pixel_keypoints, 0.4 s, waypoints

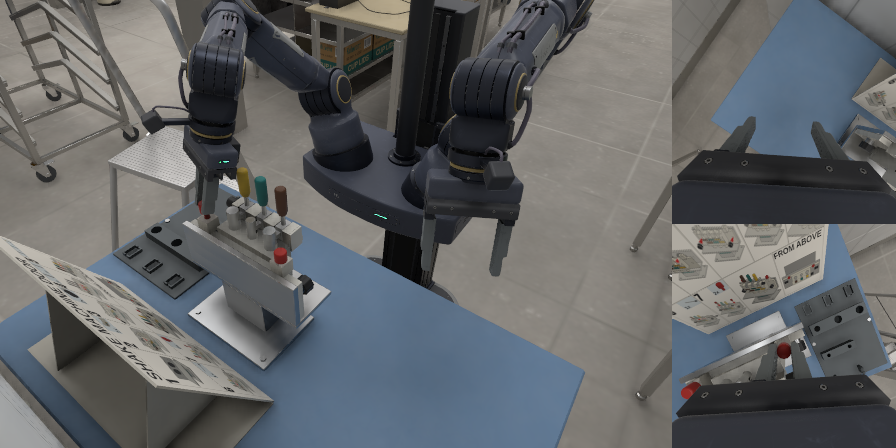R -221 -36 777, -22 82 53, -55 -55 63, 19. L 167 52 616, -4 93 37, -99 -8 8, 80. Base. Camera 710, 0 -75 -66

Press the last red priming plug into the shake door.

R377386519373486526369476510 L636427500 B500500500
